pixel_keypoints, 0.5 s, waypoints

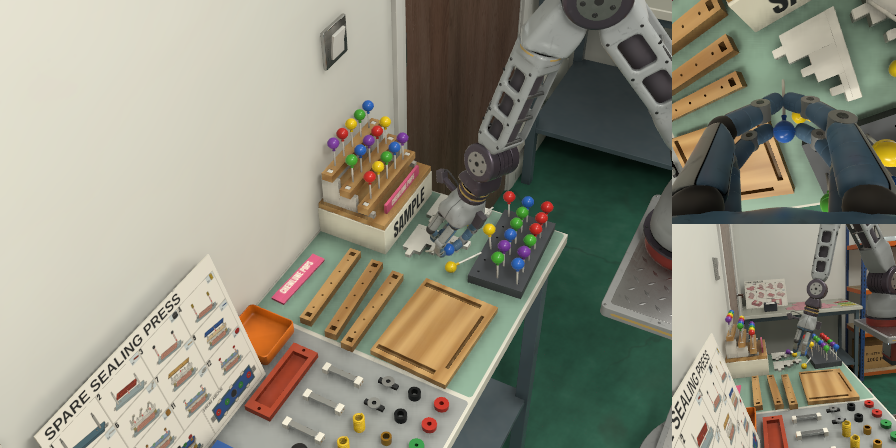R 222 37 1803, -26 63 74, 78 -31 54, 0, tips 18 -7 146, 18 6 146, -18 19 146, -18 -19 146. Base. Camera 1350, -7 -73 -68

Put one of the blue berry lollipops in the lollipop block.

R626460502606526497613523497t500502499i500497498m500495498r500505498 B500500500
